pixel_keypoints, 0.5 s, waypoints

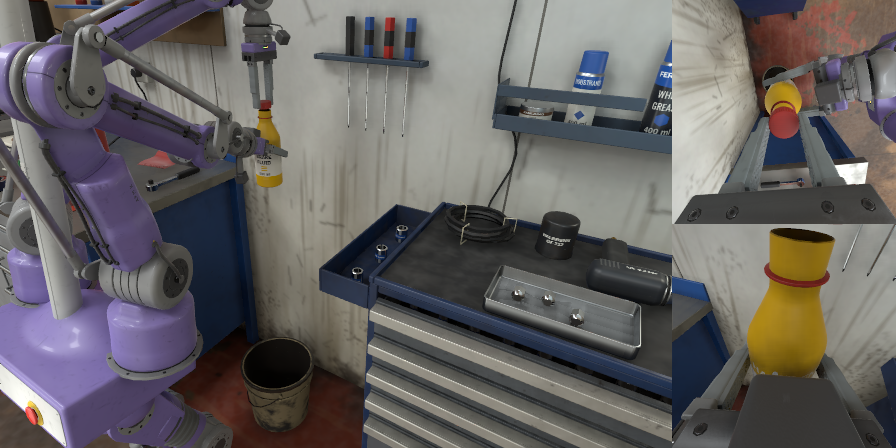R -175 -192 1153, 28 -3 96, 95 15 -27, 69. L -181 -304 1077, 0 89 46, -55 39 -74, 36. Camera 1451, 1 -89 -46

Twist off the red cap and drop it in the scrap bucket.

R426389471438395472464402465 L419236551420311561425309536
